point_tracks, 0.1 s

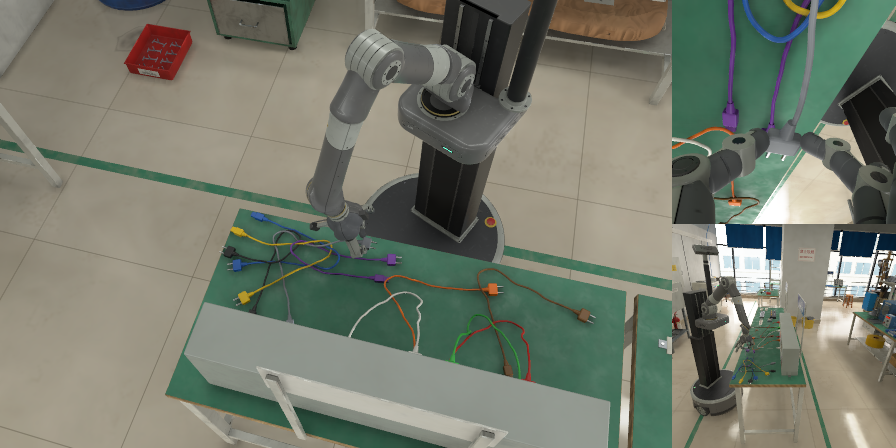R 75 49 1798, 38 46 80, 0 -87 50, 29, tips 0 -26 175, 30 97 175, 0 26 177, -30 100 174. Base. Camera 2471, -5 -49 -87
0: (345.8, 220.9, 1.702)
1: (361.0, 247.3, 1.786)
2: (360.6, 232.5, 1.810)
3: (0.000, -0.026, 0.175)
4: (0.030, 0.097, 0.175)
5: (0.000, 0.026, 0.177)
6: (-0.030, 0.100, 0.174)
base: (0.000, 0.000, 0.000)

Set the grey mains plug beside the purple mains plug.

0: (345.5, 216.0, 1.742)
1: (361.6, 238.5, 1.831)
2: (360.4, 228.5, 1.848)
3: (0.000, 0.009, 0.158)
4: (0.030, 0.094, 0.177)
5: (0.000, -0.026, 0.146)
6: (-0.030, 0.096, 0.176)
